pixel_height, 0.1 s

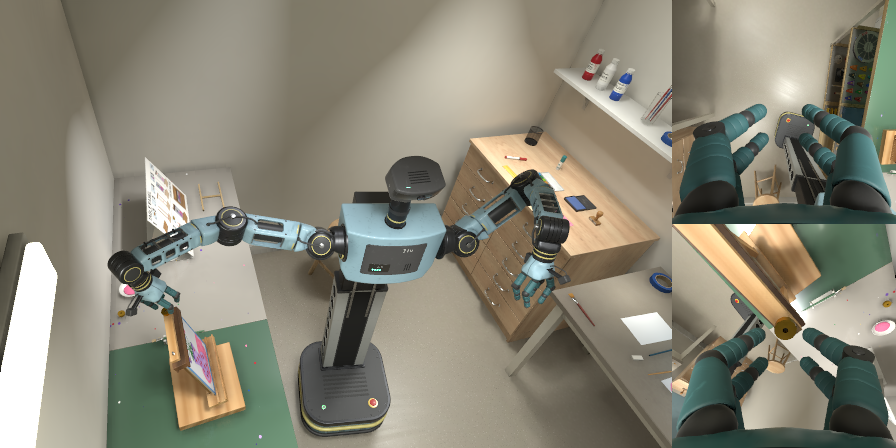R -372 1152 771, 26 95 19, -93 19 33, 38, tips 19 -27 131, 19 27 131, -19 26 131, -19 -27 131. L 671 978 753, 4 95 -31, -92 -9 -38, 36, tips 19 26 131, 19 -26 131, -19 -26 131, -19 26 131. Base. Camera 1589, 8 70 71, 99 -12 0

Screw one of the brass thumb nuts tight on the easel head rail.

R168304420500500499499t500500500i500499500m500500500r500500500 L529297612500500500501t500500500i500499500m500500500r500500500 B500500500
